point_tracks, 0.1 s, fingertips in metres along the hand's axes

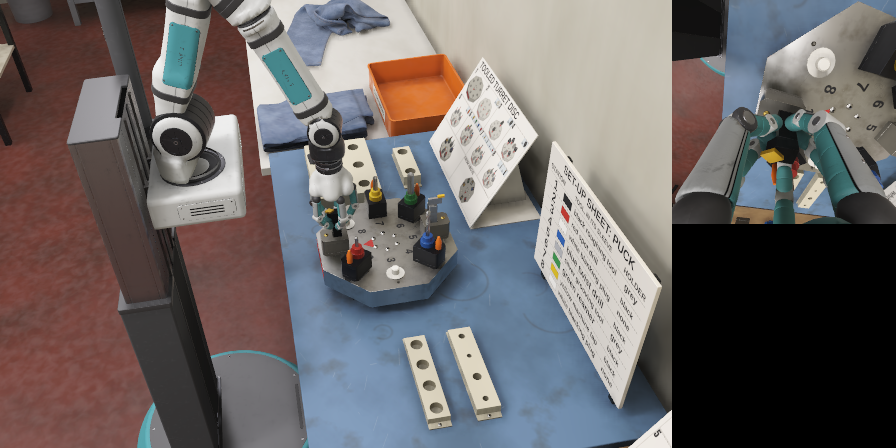R -2 -9 1615, 8 77 63, 87 25 -42, 17, tips 0 -17 146, 15 -5 146, 10 13 146, -9 14 146, -15 -5 146. Base. Camera 1192, -6 -77 -64
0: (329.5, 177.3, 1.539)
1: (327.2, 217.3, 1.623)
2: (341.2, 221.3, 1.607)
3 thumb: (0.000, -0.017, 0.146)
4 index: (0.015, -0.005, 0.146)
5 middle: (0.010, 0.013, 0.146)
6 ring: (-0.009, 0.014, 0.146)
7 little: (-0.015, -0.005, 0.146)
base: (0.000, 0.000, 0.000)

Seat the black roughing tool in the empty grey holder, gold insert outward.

0: (329.8, 178.9, 1.542)
1: (330.3, 219.5, 1.623)
2: (338.6, 221.9, 1.614)
3 thumb: (0.001, -0.005, 0.139)
4 index: (-0.006, 0.005, 0.131)
5 middle: (-0.004, -0.007, 0.130)
6 ring: (0.006, -0.005, 0.131)
7 little: (-0.002, 0.006, 0.137)
